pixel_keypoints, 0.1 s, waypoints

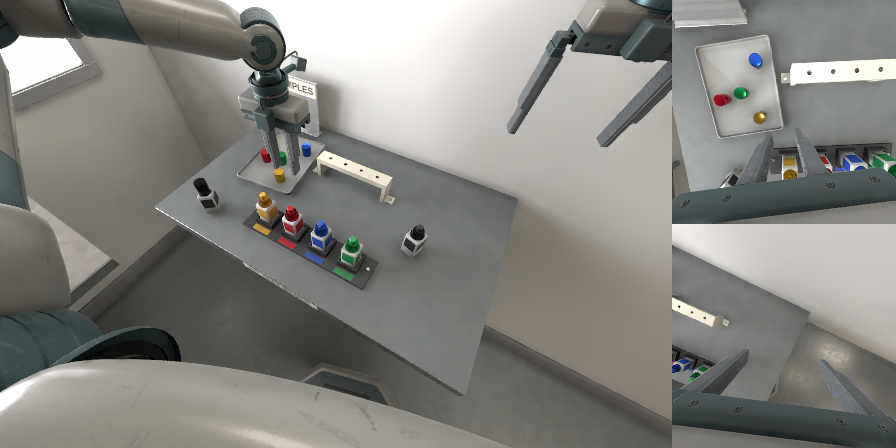R 364 -153 439, 0 58 81, 97 20 -14, 128. L -117 -138 634, 1 59 81, 91 34 -25, 39. Base. Camera 537, 0 -58 -81

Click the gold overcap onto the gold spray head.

R786237500 L430348604449413591430404588 B500500500
